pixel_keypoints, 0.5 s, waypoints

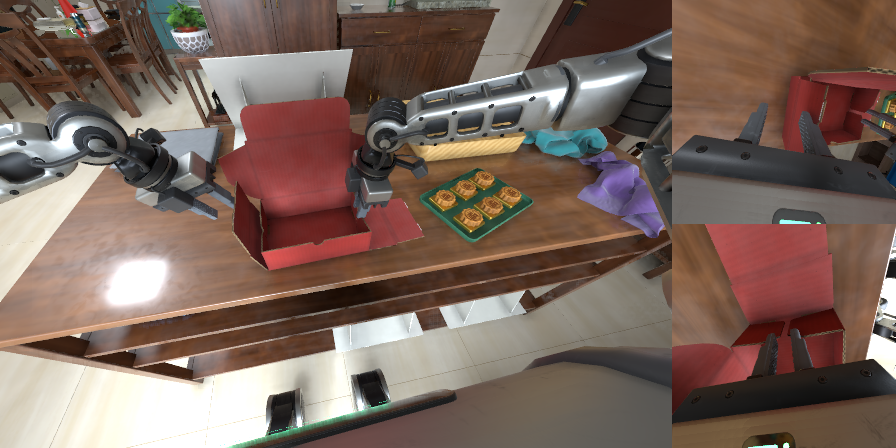R 55 -37 512, -10 53 84, 19 84 -51, 19. L -228 -32 451, 32 37 87, 92 -34 -20, 45. Base. Head -12 50. Camera 440, 0 -64 -77

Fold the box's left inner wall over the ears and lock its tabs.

R537423517522466516526491510 L370436559433471540405489548 B500500500 E501500
